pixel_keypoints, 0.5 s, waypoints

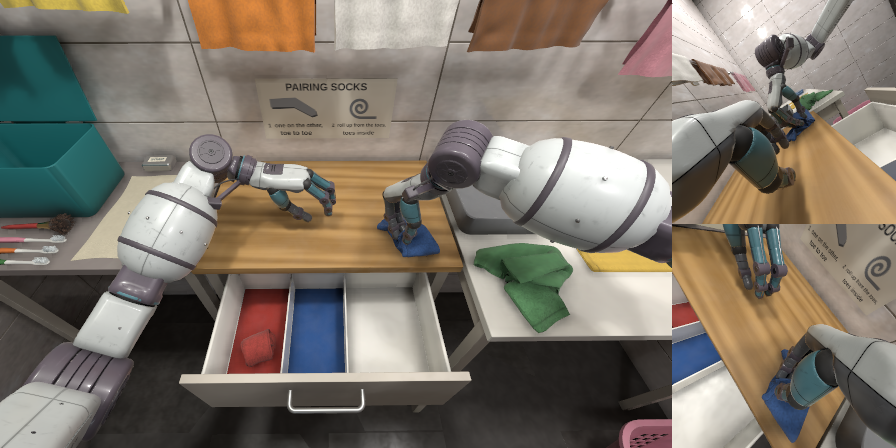R 153 23 691, 11 81 57, -46 -47 76, 7, tips 21 44 153, 30 70 155, 6 72 155. L -47 -29 713, 50 58 65, -87 34 37, 36, tips 21 -30 153, 30 -86 154, 6 -86 154. Base. Head 0 48. Camera 1409, 0 -67 -74

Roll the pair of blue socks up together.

R565443504567515509562508501t500502500i500498500m500499500 L449429499469487501490473498t500500500i500500500m500500500 B500500500 E500499
